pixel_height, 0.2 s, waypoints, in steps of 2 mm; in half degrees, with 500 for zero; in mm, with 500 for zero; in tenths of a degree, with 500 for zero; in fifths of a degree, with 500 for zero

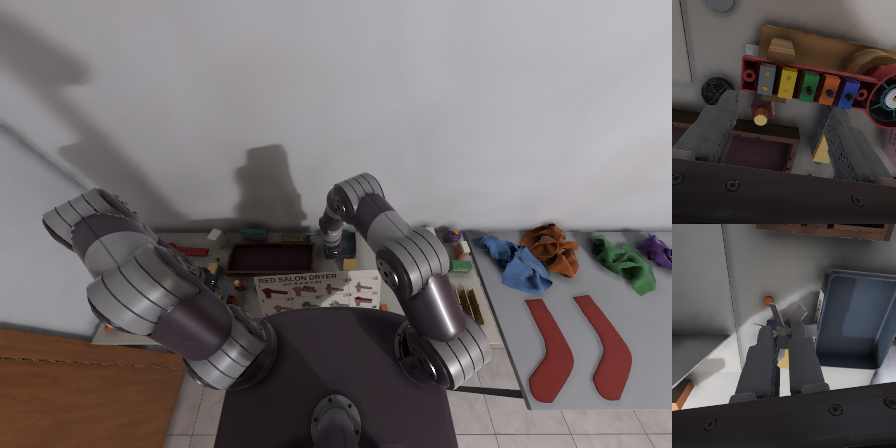R -17 828 410, 0 100 1, -26 -1 96, 14. L -428 790 244, 0 100 0, -100 0 0, 78. Base. Head 0 56. Camera 1738, 0 83 56, 100 0 0

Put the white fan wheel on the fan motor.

R331253455501501499496 L211292474499500500500 B501538501 E499499
